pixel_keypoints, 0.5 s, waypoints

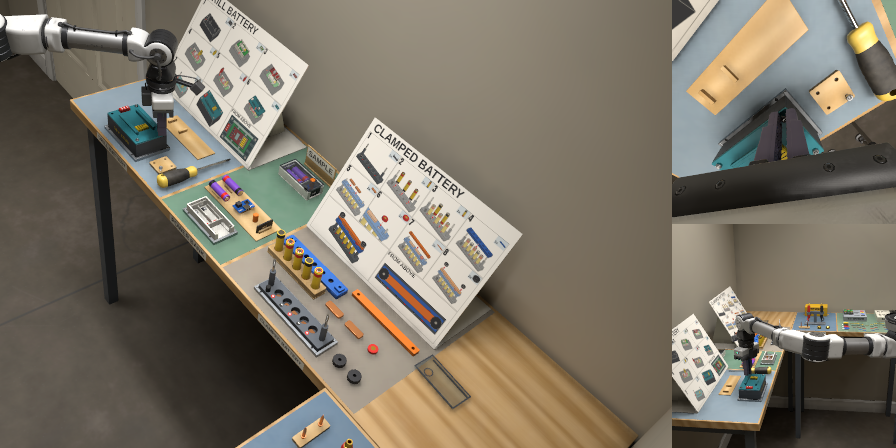R -426 -234 1655, -17 70 69, 24 71 -66, 8. Base. Camera 1111, 17 -70 -69

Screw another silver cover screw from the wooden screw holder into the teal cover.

R326295500326349503327365497 B500500500
